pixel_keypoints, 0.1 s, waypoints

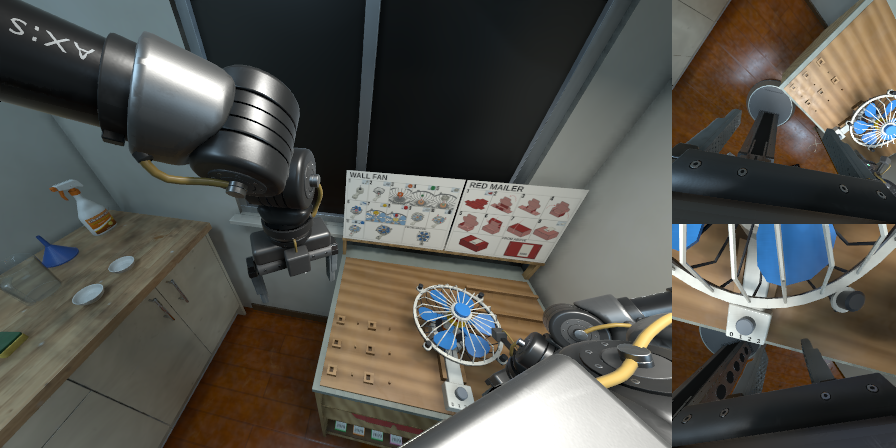R 399 419 555, 0 78 63, 95 -20 25, 46. L -67 106 401, 0 78 63, 93 -23 29, 110. Base. Head -22 39. Camera 1637, 0 -78 -63

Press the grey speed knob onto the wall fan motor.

R747732429701767437720749440 L454512500496571500425604500 B500500500 E496502
